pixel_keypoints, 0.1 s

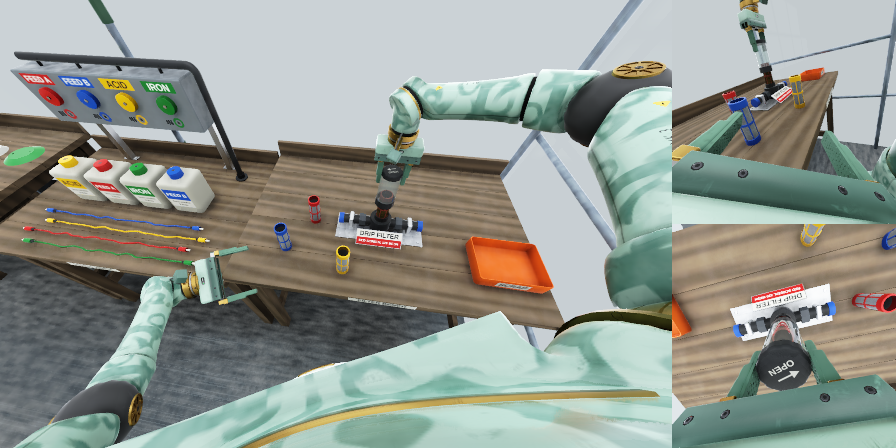R 154 -128 633, -1 60 80, -99 -13 9, 57. L -244 128 622, 94 -22 25, 27 95 -17, 110. Base. Camera 658, 0 -60 -80

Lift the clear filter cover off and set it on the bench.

R569345396571415409545409414 L365585500 B500500500
